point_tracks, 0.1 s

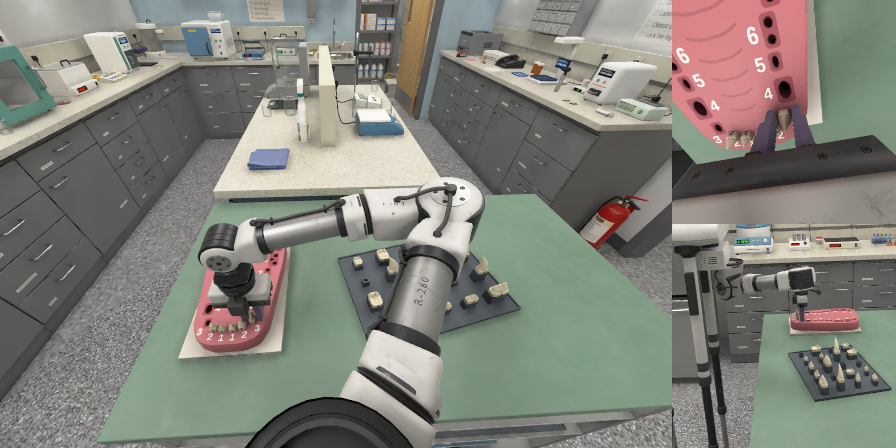R -189 206 576, 0 74 67, 100 -5 5, 22. Base. Head -3 42. Camera 609, 0 -74 -67
0: (238.1, 282.9, 0.496)
1: (242.0, 314.7, 0.575)
2: (260.8, 313.5, 0.578)
base: (0.000, 0.000, 0.000)
head: (-0.061, 0.733)

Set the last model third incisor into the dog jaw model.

0: (235.8, 272.2, 0.476)
1: (240.2, 306.7, 0.555)
2: (259.7, 305.4, 0.557)
head: (-0.060, 0.733)
